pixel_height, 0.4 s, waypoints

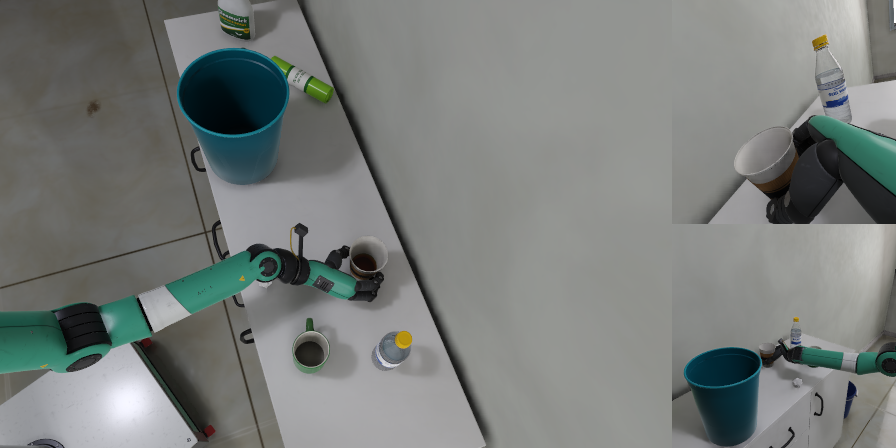R 170 1119 401, 61 58 54, 67 0 -74, 67, tips 22 12 153, 30 101 155, 6 97 155. Camera 1161, 8 91 41, 100 -9 0

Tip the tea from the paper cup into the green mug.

R361264050501499501484t500505500i500498500m500500500
